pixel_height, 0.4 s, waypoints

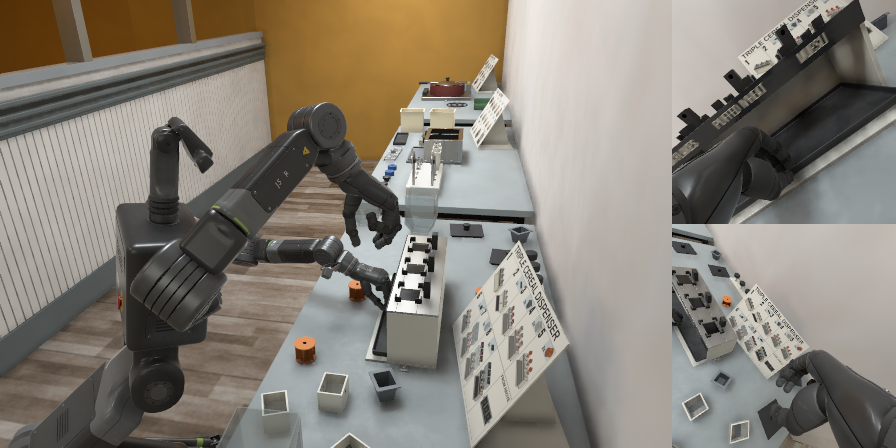R 39 381 804, -12 99 -1, 97 12 20, 23, tips 15 28 124, 23 66 125, 6 66 125, -10 40 66, -22 39 59. L 103 804 1252, 32 94 -13, -90 34 26, 0, tips 15 -42 123, 23 -53 125, 6 -52 124, -10 -43 56, -22 -42 51. Base. Camera 831, -2 40 92, 100 4 0

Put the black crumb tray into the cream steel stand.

R366238450t501500500r500500500l500500500 L384305025t505461476i494526484m497528476r500500500l500500500 B500500500
